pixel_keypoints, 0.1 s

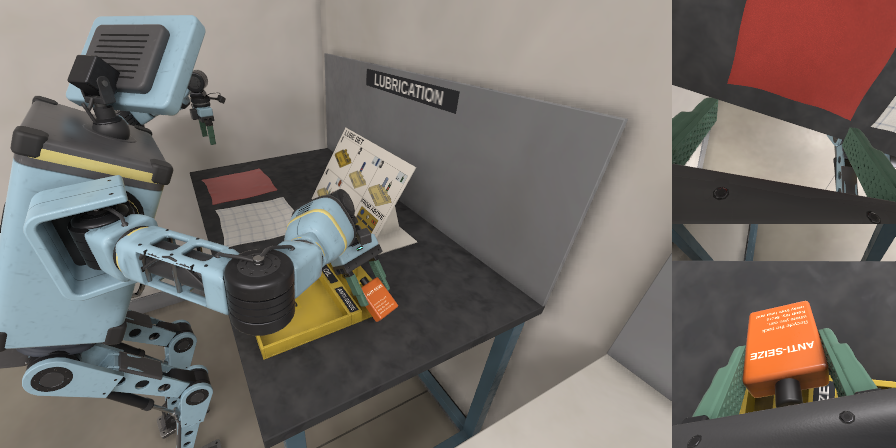R 84 154 755, 42 91 3, -75 37 -56, 60. L -505 -343 1336, 1 85 53, 54 45 -72, 110. Base. Camera 629, -1 -84 -53

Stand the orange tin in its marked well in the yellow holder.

R515526497546588499526610503 L366323500 B500500500
